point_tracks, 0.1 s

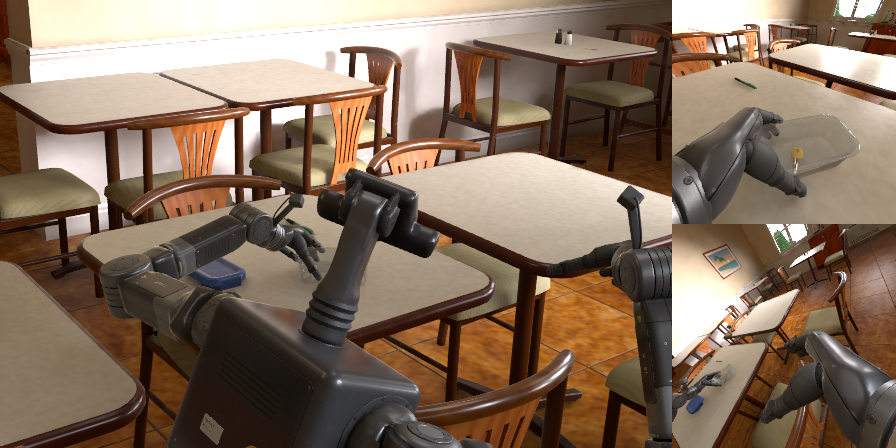R 366 58 1431, -62 13 78, 76 -16 63, 96, tips 15 -12 123, 21 106 124, 4 106 125, -13 107 122, -28 104 102. L -39 85 2072, 63 71 32, -1 42 -91, 95, tips 15 10 124, 22 -109 123, 4 -91 126, -12 -91 121, -28 -93 108. Camera 1559, 2 -94 -34
0: (647.0, 252.8, 1.338)
1: (554.0, 268.9, 1.394)
2: (599.9, 254.3, 1.467)
3: (0.015, -0.012, 0.123)
4: (0.021, 0.106, 0.124)
5: (0.004, 0.106, 0.125)
6: (-0.013, 0.107, 0.122)
7: (-0.028, 0.104, 0.102)
10: (281.5, 223.0, 2.034)
11: (316.3, 274.3, 2.020)
12: (317.6, 250.4, 2.124)
13: (0.015, 0.010, 0.124)
14: (0.022, -0.109, 0.123)
15: (0.004, -0.091, 0.126)
16: (-0.012, -0.091, 0.121)
17: (-0.028, -0.093, 0.108)

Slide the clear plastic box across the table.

0: (647.0, 252.8, 1.338)
1: (554.0, 268.8, 1.395)
2: (600.0, 254.1, 1.468)
10: (283.6, 216.0, 2.026)
11: (317.3, 266.5, 2.015)
12: (320.6, 246.7, 2.104)
13: (0.015, -0.006, 0.127)
14: (0.020, -0.095, 0.127)
15: (0.004, -0.081, 0.125)
16: (-0.012, -0.089, 0.121)
